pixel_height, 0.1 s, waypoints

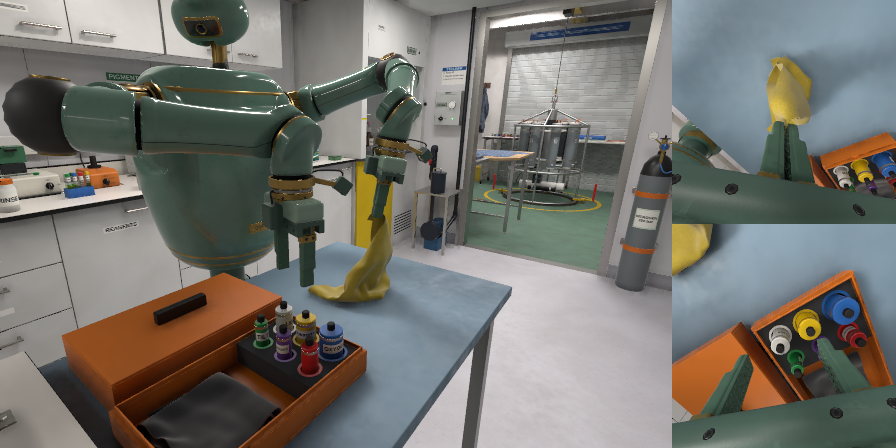R -68 244 554, -1 100 -1, 57 0 -82, 70. L 89 205 772, -17 98 -2, 12 1 -99, 3. Base. Camera 391, 0 29 96, 100 0 0

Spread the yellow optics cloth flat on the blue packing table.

R329252136500522499500 L414240121497500514497 B500500500
